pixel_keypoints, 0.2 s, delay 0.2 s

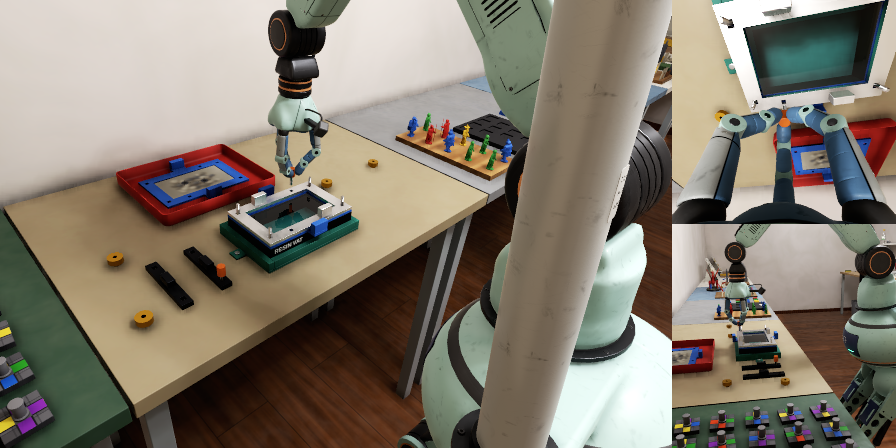R -87 -110 892, -8 83 55, -99 -1 -13, 7, tips 0 -11 146, 11 6 146, -11 6 146. Base. Camera 509, 8 -83 -55

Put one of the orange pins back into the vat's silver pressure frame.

R456336508463423507447422507t500519489i476487482m524486482
